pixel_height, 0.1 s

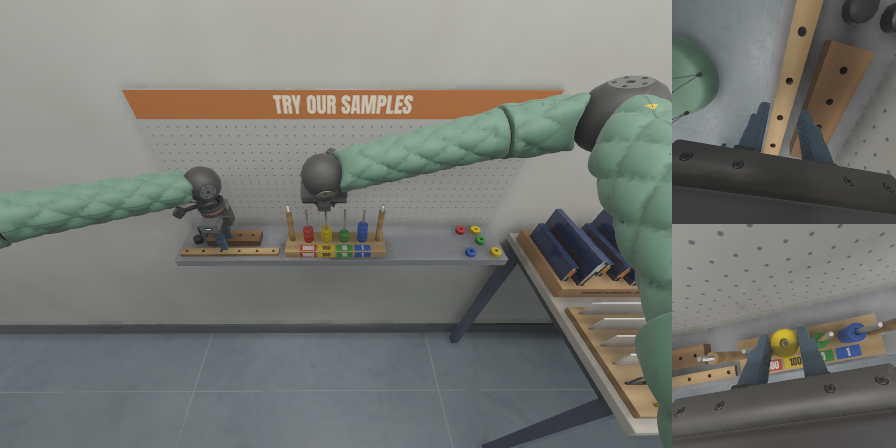R -28 490 588, 0 82 57, 100 0 1, 31. L -330 613 555, 1 100 0, 0 0 100, 34. Base. Head 0 44. Camera 673, 0 70 72, 100 0 0

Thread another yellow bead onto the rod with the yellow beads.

R325202182500500500492 L225240060 B500500500 E501500
